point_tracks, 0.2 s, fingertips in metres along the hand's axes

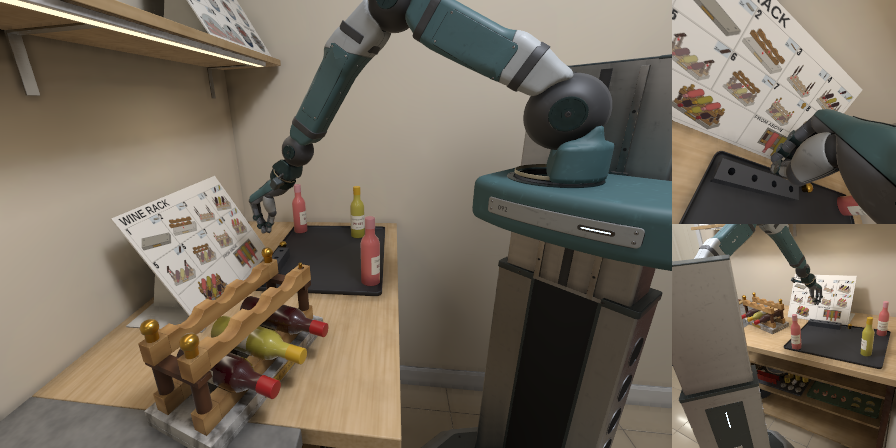R -187 11 902, 5 94 34, -88 -12 46, 0, tips 15 42 123, 21 52 125, 4 49 125. Base. Camera 462, -4 -94 -34
0: (259.9, 183.4, 0.861)
1: (268.4, 227.6, 0.897)
2: (262.5, 226.6, 0.906)
3 thumb: (0.015, 0.042, 0.123)
4 index: (0.021, 0.052, 0.125)
5 middle: (0.004, 0.049, 0.125)
base: (0.000, 0.000, 0.000)

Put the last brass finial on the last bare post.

0: (265.1, 182.2, 0.920)
1: (272.6, 223.8, 0.955)
2: (267.4, 222.8, 0.965)
3 thumb: (0.015, 0.044, 0.123)
4 index: (0.022, 0.050, 0.125)
5 middle: (0.004, 0.049, 0.124)
